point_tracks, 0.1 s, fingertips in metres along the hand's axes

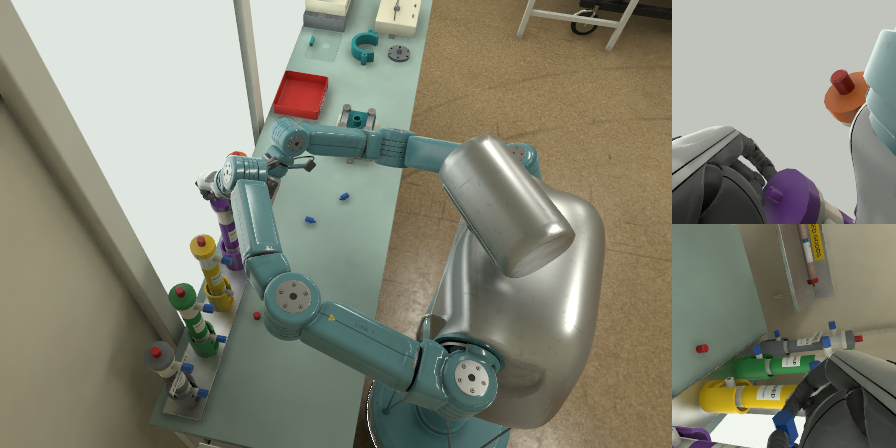R -208 -14 1236, -56 42 72, -11 82 -56, 4, tips 18 34 106, 19 59 108, 6 45 62. L -259 -44 1206, -3 55 83, 85 45 -27, 29, tips 17 -17 109, 16 -77 109, 6 -45 63. Base. Camera 1254, 3 -55 -83
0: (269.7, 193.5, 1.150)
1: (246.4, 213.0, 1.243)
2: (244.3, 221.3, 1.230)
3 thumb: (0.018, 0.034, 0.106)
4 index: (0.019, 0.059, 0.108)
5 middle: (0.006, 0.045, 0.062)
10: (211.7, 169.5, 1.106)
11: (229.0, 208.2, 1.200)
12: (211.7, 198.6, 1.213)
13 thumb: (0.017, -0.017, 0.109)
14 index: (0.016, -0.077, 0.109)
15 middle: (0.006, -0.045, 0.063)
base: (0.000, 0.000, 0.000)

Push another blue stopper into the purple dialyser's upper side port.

0: (266.2, 192.5, 1.151)
1: (242.9, 212.6, 1.243)
2: (241.2, 219.6, 1.232)
3 thumb: (0.018, 0.041, 0.102)
4 index: (0.020, 0.050, 0.103)
10: (211.8, 169.4, 1.106)
11: (226.4, 206.6, 1.202)
12: (214.4, 199.9, 1.211)
13 thumb: (0.019, -0.037, 0.104)
14 index: (0.019, -0.058, 0.103)
15 middle: (0.006, -0.045, 0.062)
